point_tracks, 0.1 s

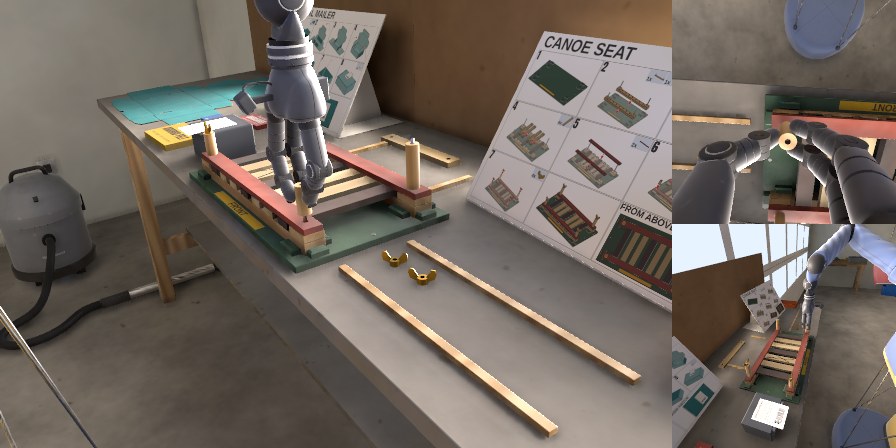R -46 -51 845, 7 90 43, -50 -34 79, 8, tips 0 -16 177, 15 16 178, -15 14 178. Base. Camera 1244, -8 -90 -43
0: (294.8, 106.2, 0.793)
1: (307.9, 190.9, 0.834)
2: (298.9, 185.1, 0.856)
3: (0.000, -0.016, 0.177)
4: (0.015, 0.016, 0.178)
5: (-0.015, 0.014, 0.178)
base: (0.000, 0.000, 0.000)

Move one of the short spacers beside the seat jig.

0: (292.5, 83.1, 0.780)
1: (304.5, 169.6, 0.823)
2: (298.1, 165.9, 0.839)
3: (0.000, -0.007, 0.173)
4: (0.015, 0.008, 0.175)
5: (-0.015, 0.009, 0.176)
